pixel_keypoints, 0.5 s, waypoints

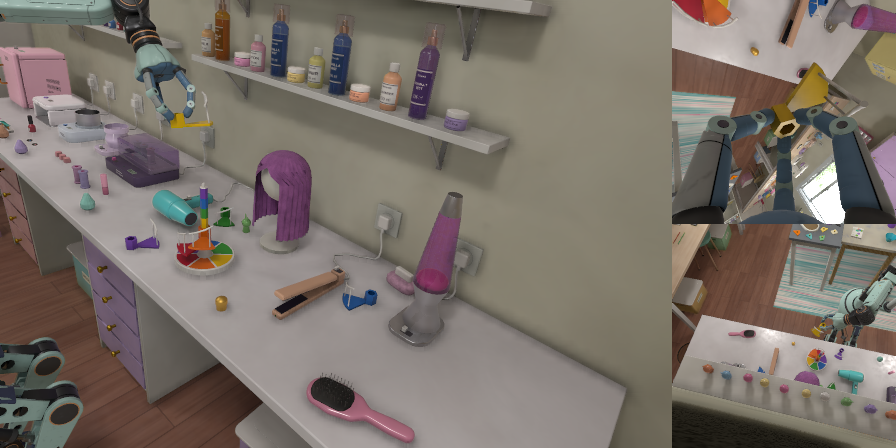R -345 -235 926, 37 93 1, 62 -24 -74, 27, tips 0 -21 146, 18 11 146, -19 11 147. Base. Camera 693, 12 -88 -46

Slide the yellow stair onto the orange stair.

R319258499337341494343331506t500506497i490495495m510496496 B502522491
